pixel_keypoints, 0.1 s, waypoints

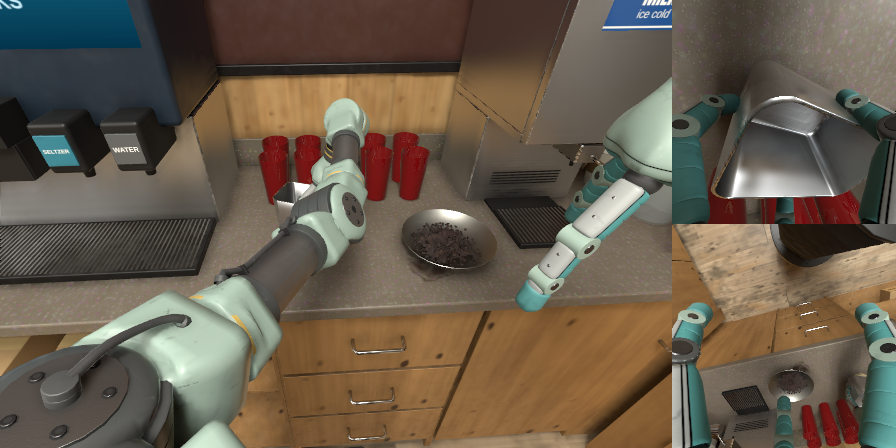R 223 36 269, 0 79 61, -75 -40 53, 142, tips 0 -82 147, 71 41 147, -71 41 147. L -39 -35 838, -26 74 62, -73 28 -63, 105, tips 0 64 147, 47 -28 147, -56 -31 147. Camera 1467, 0 -79 -61

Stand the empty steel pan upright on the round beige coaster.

R870349498889652499673505499 L496422506467489514500472502t498473499i486509498m535533493
